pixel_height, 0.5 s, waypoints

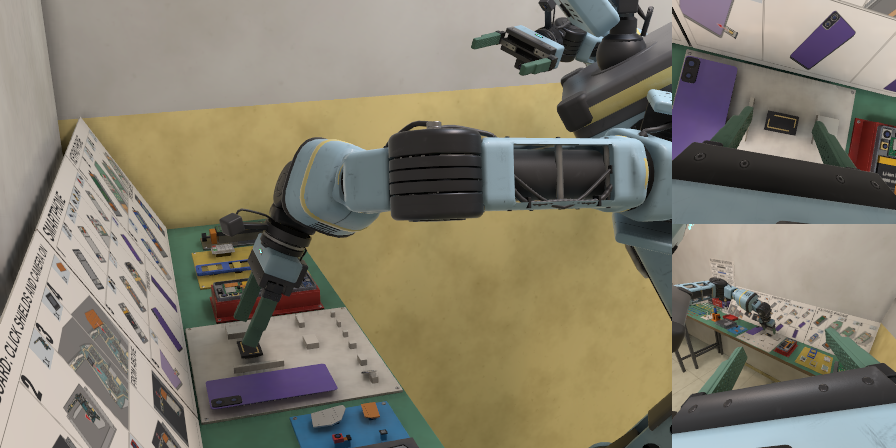R 308 140 1524, -75 7 -65, -63 -37 69, 110. L -144 456 1034, -44 89 -12, -25 1 97, 83. Base. Camera 501, -1 29 96, 100 4 0

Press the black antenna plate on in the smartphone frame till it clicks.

L247334029500500498475 B500500500
